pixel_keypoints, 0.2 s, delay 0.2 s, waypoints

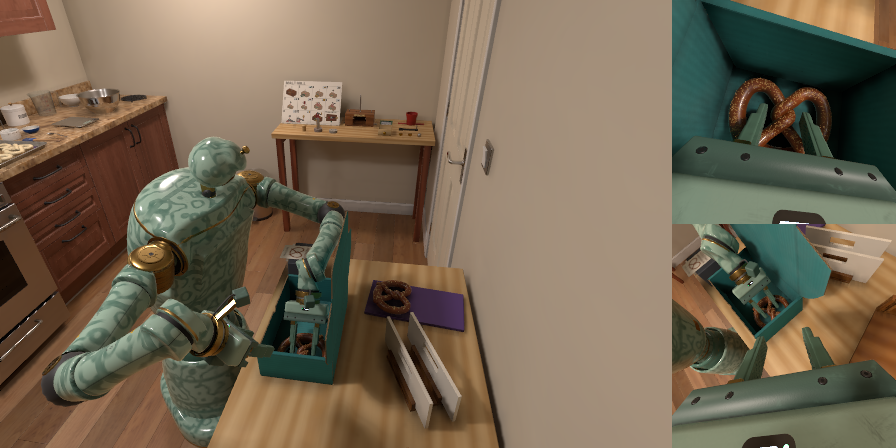R -154 233 753, 43 35 83, 77 34 -54, 50. L -86 330 1017, -9 99 -11, -99 -8 13, 45. Base. Camera 842, -1 -85 -53

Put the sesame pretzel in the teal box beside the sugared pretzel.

R379665500409662500433689500 L469568488453636487478639487 B500500500
